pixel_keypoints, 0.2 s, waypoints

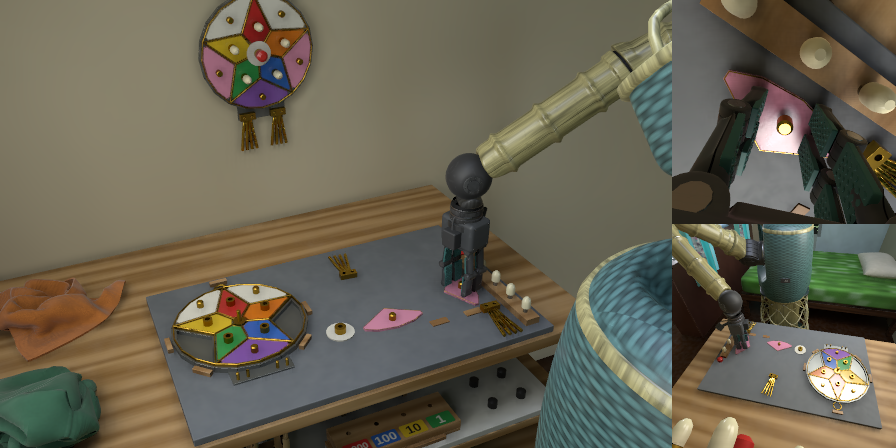R 255 113 1435, 2 88 48, 63 36 -69, 40. Camera 1626, -3 -87 -49

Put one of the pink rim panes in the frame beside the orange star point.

R627505501620579491627585510
